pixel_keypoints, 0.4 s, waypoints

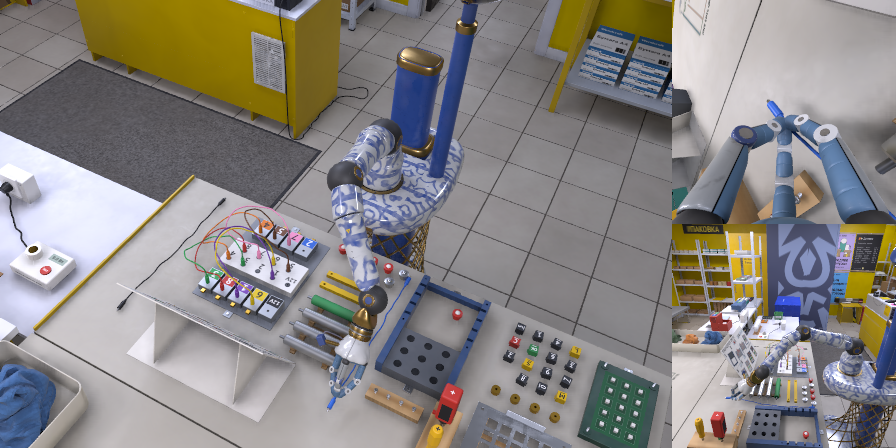R 5 424 1646, -35 93 9, 30 2 95, 0, tips 0 -4 147, 7 4 148, -6 4 148. Base. Camera 2382, 4 -69 -72

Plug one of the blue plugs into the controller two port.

R519661481500728480503724484t500513492i483490489m518489488 B500500500
